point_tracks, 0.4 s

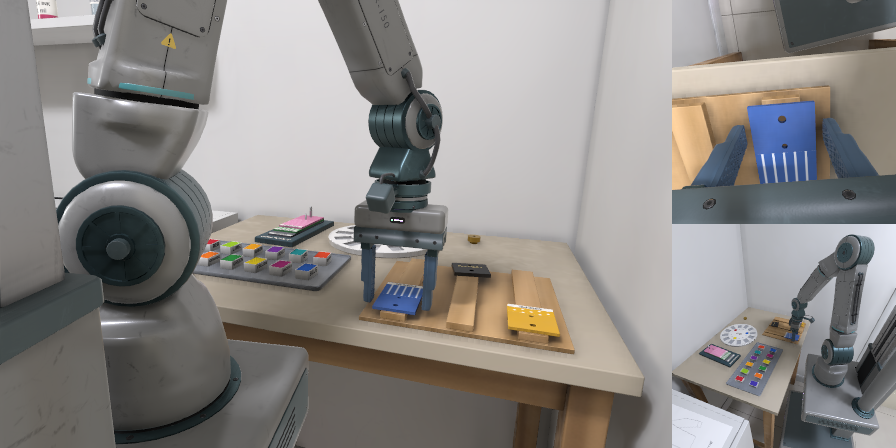R 81 94 590, -1 97 23, -95 -9 31, 66. Base. Camera 255, 1 -97 -23
0: (400.7, 204.7, 0.562)
1: (429.6, 298.9, 0.576)
2: (365.0, 290.0, 0.604)
base: (0.000, 0.000, 0.000)

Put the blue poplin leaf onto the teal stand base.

0: (400.6, 204.8, 0.562)
1: (421.5, 297.8, 0.580)
2: (372.6, 291.1, 0.600)
